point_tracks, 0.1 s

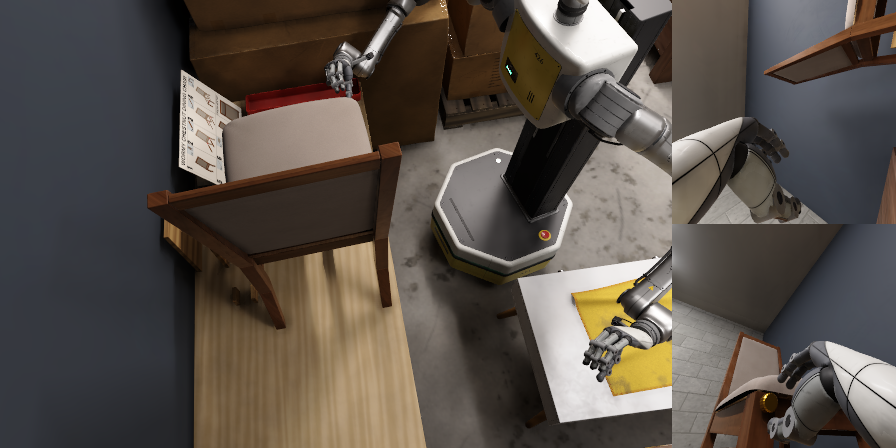R 26 -402 1525, 14 94 -31, -47 -21 -86, 50, tips 13 18 134, 26 83 135, 7 84 136, -11 43 71. L 597 331 1146, -63 76 -15, 57 59 58, 57, tips 13 -14 134, 25 -87 135, 6 -88 135, -11 -89 131. Base. Camera 1598, -10 -43 -90
0: (338.0, 58.3, 1.562)
1: (348.7, 96.2, 1.555)
2: (338.4, 86.3, 1.495)
3: (0.013, 0.018, 0.134)
4: (0.026, 0.083, 0.135)
5: (0.007, 0.084, 0.136)
6: (-0.011, 0.043, 0.071)
10: (623.6, 326.1, 1.164)
11: (599.3, 374.2, 1.169)
12: (590.2, 360.1, 1.124)
13: (0.013, -0.014, 0.134)
14: (0.025, -0.087, 0.135)
15: (0.006, -0.088, 0.135)
16: (-0.011, -0.089, 0.131)
base: (0.000, 0.000, 0.000)

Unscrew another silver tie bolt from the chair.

0: (338.4, 58.4, 1.563)
1: (352.7, 93.8, 1.544)
2: (333.9, 88.8, 1.506)
3: (0.014, 0.018, 0.134)
10: (623.5, 326.2, 1.164)
11: (599.1, 374.3, 1.169)
12: (590.1, 360.3, 1.125)
14: (0.025, -0.088, 0.135)
15: (0.006, -0.087, 0.135)
16: (-0.011, -0.088, 0.131)
